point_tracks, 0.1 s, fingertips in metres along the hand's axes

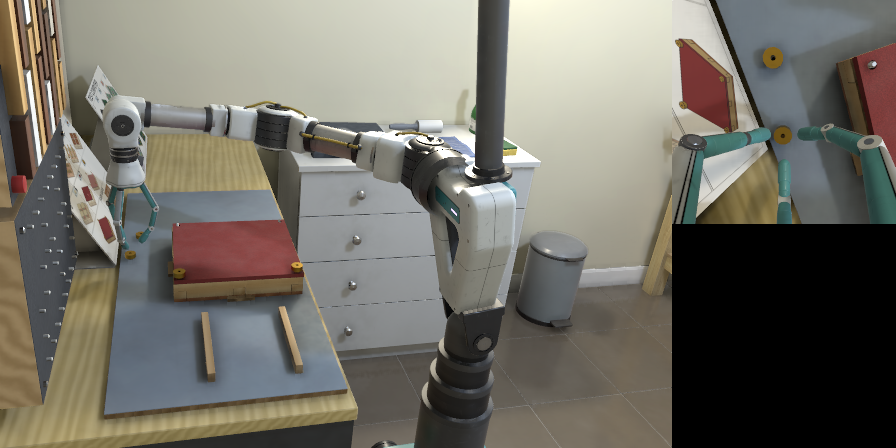R -486 37 1531, -7 90 43, 81 30 -49, 37, tips 0 -25 200, 22 12 199, -22 13 199. Base. Camera 784, 7 -90 -43
0: (125.8, 192.0, 1.479)
1: (121.2, 235.0, 1.545)
2: (137.2, 242.7, 1.517)
3 thumb: (0.000, -0.025, 0.200)
4 index: (0.022, 0.012, 0.199)
5 middle: (-0.022, 0.013, 0.199)
base: (0.000, 0.000, 0.000)

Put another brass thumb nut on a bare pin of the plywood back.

0: (125.8, 195.9, 1.483)
1: (121.2, 238.6, 1.549)
2: (137.0, 246.2, 1.521)
4 index: (0.022, 0.012, 0.200)
